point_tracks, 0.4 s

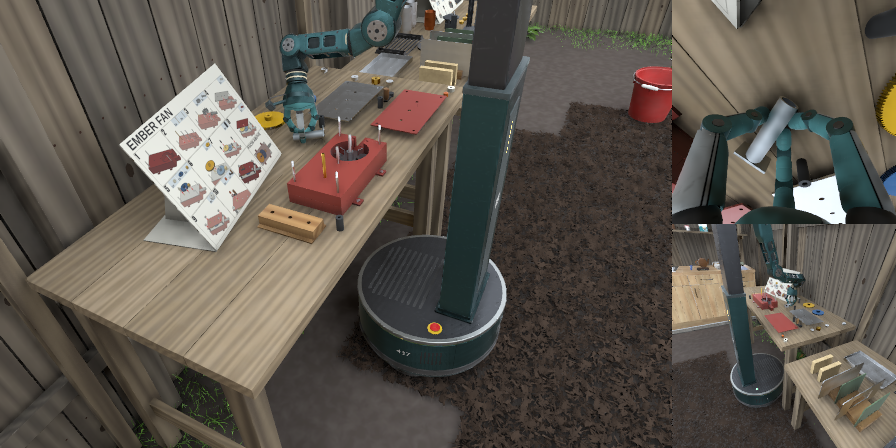R -100 -273 1440, 6 77 64, -5 -64 77, 19, tips 0 -28 153, 12 7 148, -11 6 149. Base. Camera 1543, -6 -77 -64
0: (297.3, 95.4, 1.363)
1: (301.9, 135.9, 1.425)
2: (301.9, 129.5, 1.455)
3: (0.000, -0.028, 0.153)
4: (0.012, 0.007, 0.148)
5: (-0.011, 0.006, 0.149)
base: (0.000, 0.000, 0.000)

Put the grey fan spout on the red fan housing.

0: (297.2, 94.2, 1.361)
1: (301.7, 133.6, 1.428)
2: (301.8, 129.7, 1.447)
3: (0.000, -0.009, 0.145)
4: (0.008, 0.002, 0.146)
5: (-0.002, -0.002, 0.144)
